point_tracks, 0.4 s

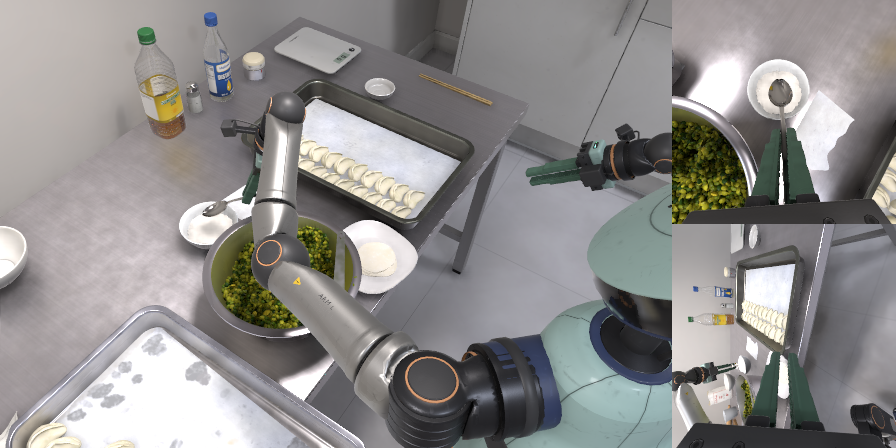R 383 -92 1087, -70 10 71, 51 76 40, 10. L -177 -58 1136, -40 60 70, -5 -77 63, 7. Camera 1687, 3 -66 -75
0: (598.3, 164.2, 1.002)
1: (531.1, 169.1, 1.081)
2: (537.0, 181.4, 1.093)
10: (265.4, 153.2, 1.052)
11: (247.1, 189.1, 1.144)
12: (246.4, 199.1, 1.127)

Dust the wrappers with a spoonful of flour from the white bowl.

10: (255.0, 150.4, 1.037)
11: (249.2, 189.2, 1.135)
12: (249.2, 196.8, 1.123)
